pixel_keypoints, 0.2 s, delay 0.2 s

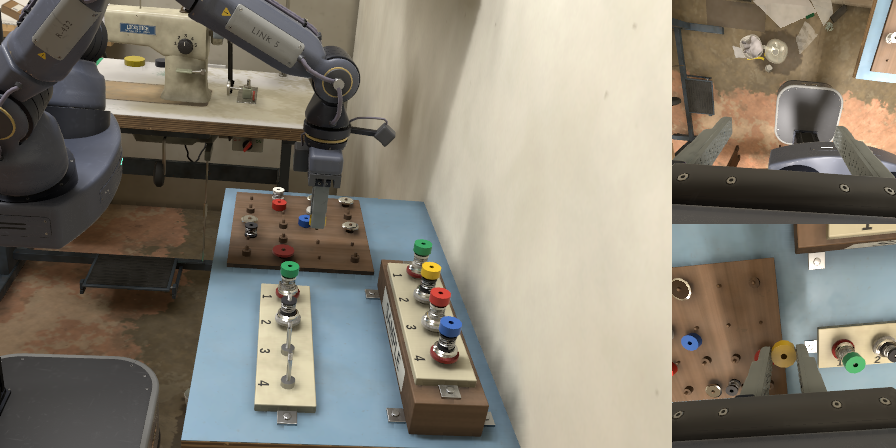R -28 -14 1101, -11 88 46, 6 46 -88, 25. L -235 -403 1441, -11 88 46, 9 47 -88, 110. Base. Camera 1451, 11 -88 -46

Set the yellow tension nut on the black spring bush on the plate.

R473417407465524409465543414 L387125500383214500386193500 B500500500
